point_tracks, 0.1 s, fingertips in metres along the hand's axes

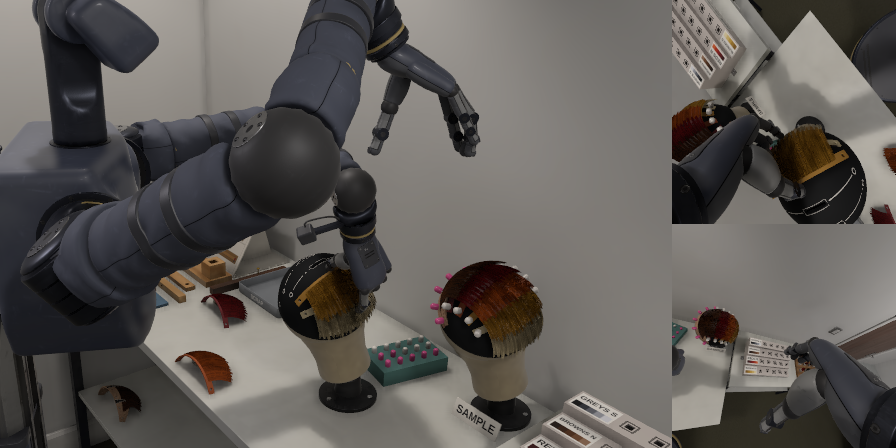R 108 -102 920, -3 93 36, 98 -4 20, 96, tips 15 -12 123, 21 106 124, 4 106 125, -13 107 122, -28 104 102. L 18 115 1276, -30 40 87, -57 -80 18, 54, tips 15 1 125, 15 -91 126, 6 -45 62, -10 -42 56, -22 -42 51. Base. Camera 849, 3 -93 -36
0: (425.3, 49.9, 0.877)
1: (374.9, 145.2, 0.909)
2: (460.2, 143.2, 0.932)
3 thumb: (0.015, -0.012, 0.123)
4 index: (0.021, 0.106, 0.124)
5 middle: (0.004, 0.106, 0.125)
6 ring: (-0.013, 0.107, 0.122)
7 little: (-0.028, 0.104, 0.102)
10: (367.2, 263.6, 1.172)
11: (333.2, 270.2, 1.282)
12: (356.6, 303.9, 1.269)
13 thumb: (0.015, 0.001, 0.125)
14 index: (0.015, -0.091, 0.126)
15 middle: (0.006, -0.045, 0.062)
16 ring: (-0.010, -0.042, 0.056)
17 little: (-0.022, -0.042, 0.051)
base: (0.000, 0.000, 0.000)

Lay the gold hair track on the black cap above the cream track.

0: (425.2, 49.8, 0.878)
1: (374.9, 145.1, 0.909)
2: (460.1, 143.1, 0.932)
10: (366.5, 263.8, 1.173)
11: (335.0, 273.9, 1.282)
12: (353.6, 300.6, 1.272)
13 thumb: (0.015, -0.010, 0.126)
14 index: (0.015, -0.081, 0.126)
15 middle: (0.006, -0.044, 0.063)
16 ring: (-0.010, -0.042, 0.057)
17 little: (-0.021, -0.042, 0.051)
